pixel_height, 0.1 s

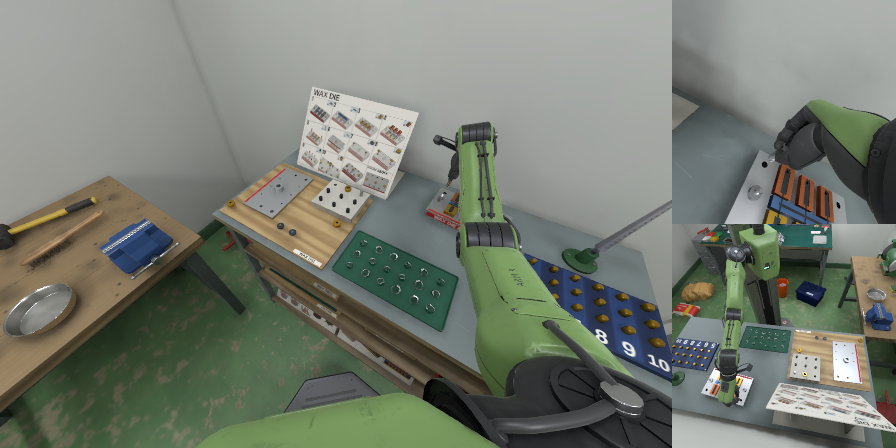R 396 480 613, 1 100 3, 62 -3 78, 1, tips 15 38 124, 24 54 125, 6 56 125, -10 42 56. Base. Camera 586, 0 77 64, 100 0 0

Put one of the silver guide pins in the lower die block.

R450180086501500499499t501517494i498493497m500492496r500500500 B500500500
